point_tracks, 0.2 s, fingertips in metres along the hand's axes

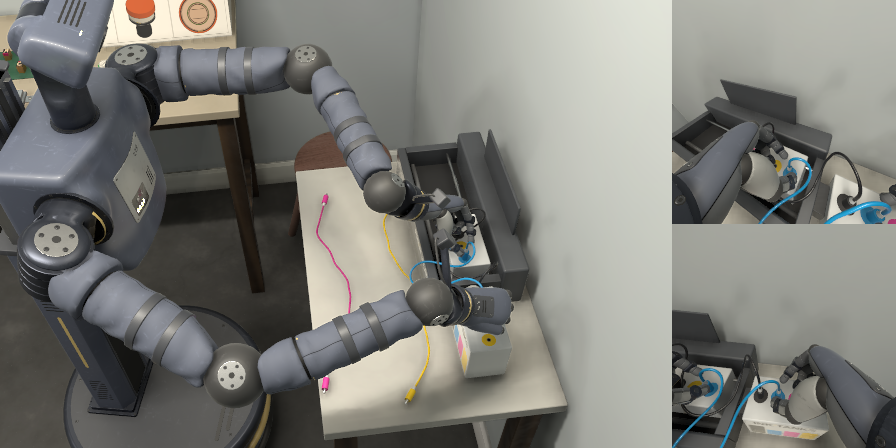R 262 139 1272, 8 15 98, 99 5 -9, 11, tips 15 28 125, 15 65 125, 6 43 73, -10 40 66, -21 39 60. L 244 38 1357, 44 80 41, -62 60 -50, 12, tips 15 -28 124, 15 -66 125, 6 -44 74, -10 -40 66, -22 -40 59. Base. Camera 1190, -3 -65 -76
0: (491.7, 297.8, 1.154)
1: (473.6, 300.7, 1.274)
2: (491.5, 301.8, 1.271)
3 thumb: (0.015, 0.028, 0.125)
4 index: (0.015, 0.065, 0.125)
5 middle: (0.006, 0.043, 0.073)
6 ring: (-0.010, 0.040, 0.066)
7 little: (-0.021, 0.039, 0.060)
10: (439.7, 191.4, 1.307)
11: (459.4, 248.2, 1.349)
12: (468.3, 237.9, 1.364)
13 thumb: (0.015, -0.028, 0.124)
14 index: (0.015, -0.066, 0.125)
15 middle: (0.006, -0.044, 0.074)
16 ring: (-0.010, -0.040, 0.066)
17 little: (-0.022, -0.040, 0.059)
base: (0.000, 0.000, 0.000)

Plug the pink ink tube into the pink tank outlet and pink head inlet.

0: (491.7, 297.5, 1.150)
1: (473.6, 300.5, 1.270)
2: (491.4, 301.6, 1.267)
5 middle: (0.006, 0.043, 0.074)
6 ring: (-0.010, 0.041, 0.066)
7 little: (-0.022, 0.039, 0.059)
10: (432.0, 180.9, 1.297)
11: (450.4, 238.1, 1.342)
12: (459.6, 228.0, 1.357)
13 thumb: (0.015, -0.029, 0.124)
14 index: (0.015, -0.065, 0.125)
17 little: (-0.021, -0.040, 0.060)
